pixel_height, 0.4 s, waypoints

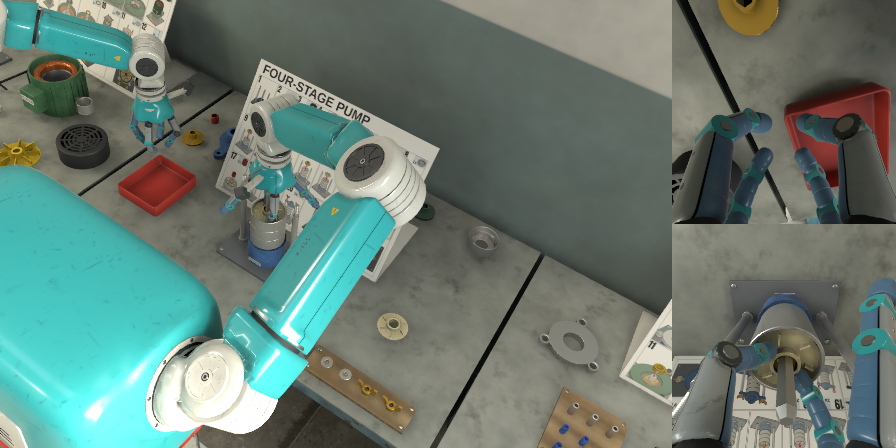R -16 857 808, 0 100 0, -21 0 98, 22, tips 0 -17 123, 86 0 117, 0 18 122, -86 0 117. L -277 933 1051, 0 100 0, 100 0 -9, 33, tips 0 23 123, 23 0 123, 0 -23 123, -23 0 123. Base. Camera 1004, 9 74 67, 99 -13 0

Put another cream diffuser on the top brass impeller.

R269208145500500500485t500503498i503500498m500496499r500500500 L156140071500500500499t500500500i500500500m500500500r500500500 B500500500
